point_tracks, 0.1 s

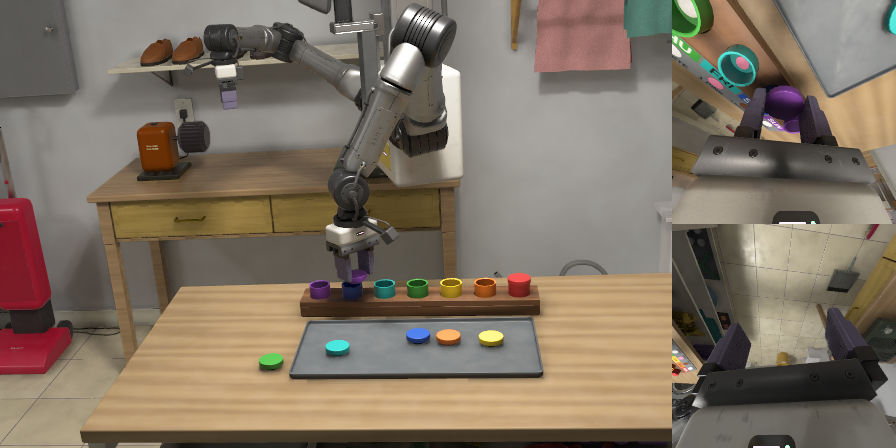R -296 -339 2363, 8 94 33, -18 -31 93, 94. L 39 94 1730, 8 94 33, -80 26 -53, 43. Base. Camera 763, -8 -94 -33
0: (222.7, 56.6, 2.323)
1: (229.3, 104.0, 2.309)
2: (226.8, 96.7, 2.416)
10: (349.5, 213.4, 1.691)
11: (341.7, 273.9, 1.713)
12: (366.4, 264.9, 1.747)
base: (0.000, 0.000, 0.000)

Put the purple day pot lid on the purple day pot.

0: (222.7, 56.8, 2.323)
1: (229.4, 104.1, 2.310)
2: (226.8, 96.8, 2.416)
10: (326.6, 209.1, 1.715)
11: (320.3, 268.3, 1.740)
12: (343.0, 260.5, 1.769)
